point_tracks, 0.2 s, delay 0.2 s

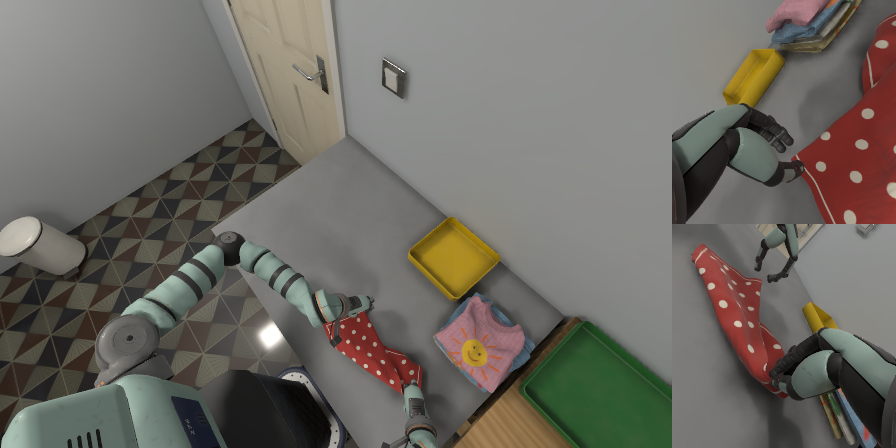R 186 433 812, 12 34 93, 6 -94 33, 0, tips 11 37 103, 18 43 104, 4 44 104. L 72 253 920, 10 47 88, -90 42 -13, 21, tips 13 -24 104, 18 -57 105, 4 -58 105. Base. Camera 983, -11 -47 -88
0: (413.2, 401.4, 0.700)
1: (407.9, 397.2, 0.809)
2: (407.8, 388.4, 0.816)
3: (0.011, 0.037, 0.103)
4: (0.018, 0.043, 0.104)
5: (0.004, 0.044, 0.104)
10: (358.3, 299.7, 0.815)
11: (353.5, 313.9, 0.918)
12: (366.1, 307.3, 0.923)
13: (0.013, -0.024, 0.104)
14: (0.018, -0.057, 0.105)
15: (0.004, -0.058, 0.105)
base: (0.000, 0.000, 0.000)

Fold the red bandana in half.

0: (413.1, 401.3, 0.700)
1: (407.9, 397.1, 0.809)
2: (407.8, 388.3, 0.816)
3: (0.016, 0.059, 0.091)
4: (0.016, 0.028, 0.097)
5: (0.004, 0.038, 0.100)
10: (360.7, 301.6, 0.840)
11: (354.5, 315.9, 0.941)
12: (368.3, 308.7, 0.948)
13: (0.013, -0.020, 0.104)
14: (0.018, -0.059, 0.106)
15: (0.004, -0.059, 0.105)
